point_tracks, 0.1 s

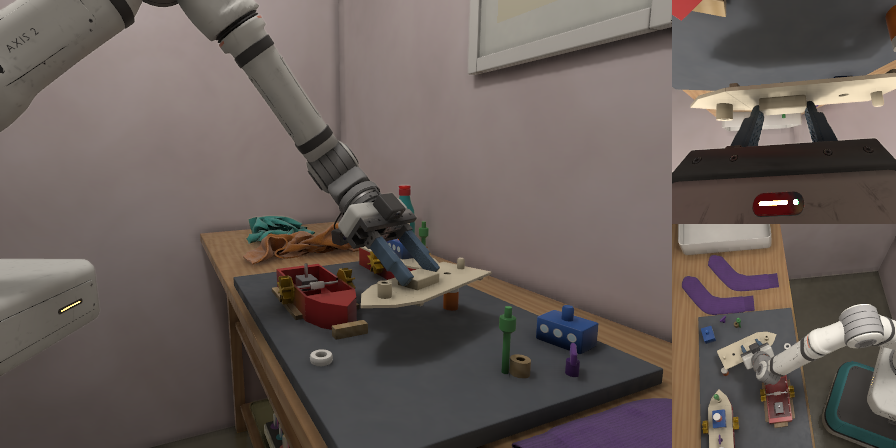R 114 66 605, 53 71 -45, 74 -13 66, 51. Camera 290, -2 -99 -17
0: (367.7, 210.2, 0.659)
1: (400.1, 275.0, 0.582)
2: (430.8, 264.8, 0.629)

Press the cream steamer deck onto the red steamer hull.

0: (349.2, 200.5, 0.662)
1: (390.9, 261.5, 0.595)
2: (411.9, 252.6, 0.642)
